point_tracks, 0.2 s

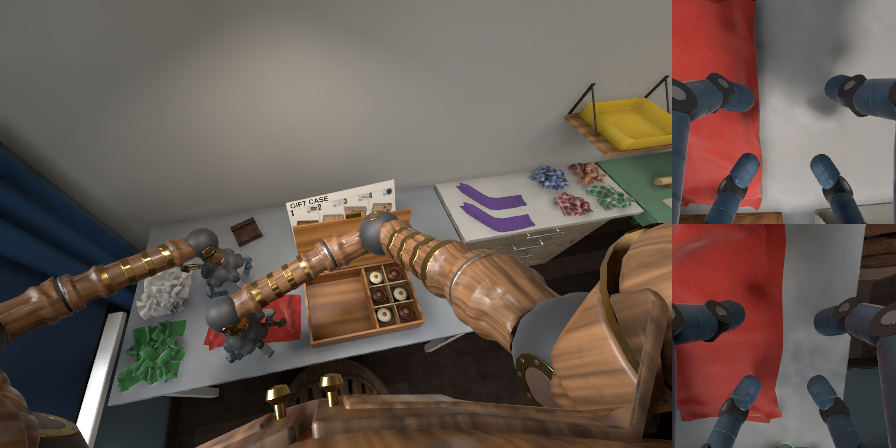R -257 367 848, 0 56 83, -61 66 -44, 82, tips 0 -57 179, 47 0 179, 0 45 179, -45 0 179. L -366 210 957, 0 56 83, -79 -50 34, 86, tips 0 59 179, 47 0 179, 0 -47 179, -50 0 179. Base. Camera 1010, 0 -56 -83
0: (243.9, 329.0, 0.749)
1: (266.2, 324.5, 0.871)
2: (242.5, 351.6, 0.825)
3: (0.000, -0.057, 0.179)
4: (0.047, 0.000, 0.179)
5: (0.000, 0.045, 0.179)
6: (-0.045, 0.000, 0.179)
10: (222.3, 266.9, 0.858)
11: (224.4, 272.6, 0.975)
12: (243.9, 289.7, 0.939)
13: (0.000, 0.059, 0.179)
14: (0.047, 0.000, 0.179)
15: (0.000, -0.047, 0.179)
16: (-0.050, 0.000, 0.179)
base: (0.000, 0.000, 0.000)

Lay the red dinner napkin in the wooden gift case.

0: (242.9, 329.6, 0.750)
1: (263.4, 327.1, 0.869)
2: (243.1, 349.9, 0.830)
3: (0.000, -0.044, 0.179)
4: (0.041, 0.000, 0.179)
5: (0.000, 0.040, 0.179)
6: (-0.040, 0.000, 0.179)
10: (224.2, 267.9, 0.859)
11: (227.7, 274.3, 0.975)
12: (244.2, 289.1, 0.943)
13: (0.000, 0.048, 0.179)
14: (0.042, 0.000, 0.179)
15: (0.000, -0.042, 0.179)
16: (-0.040, 0.000, 0.179)
